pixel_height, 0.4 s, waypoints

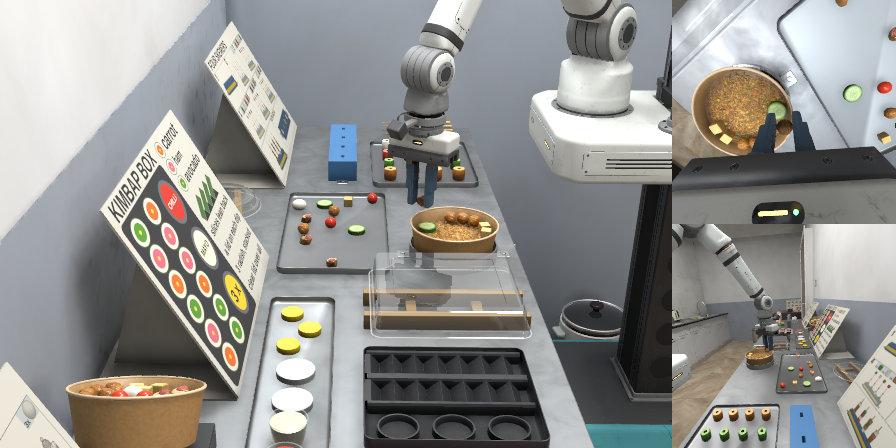R 144 568 1411, -2 100 -1, -86 -1 52, 20. Base. Camera 664, 0 40 92, 100 0 0

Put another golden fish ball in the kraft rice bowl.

R437202084500471499498 B500500500
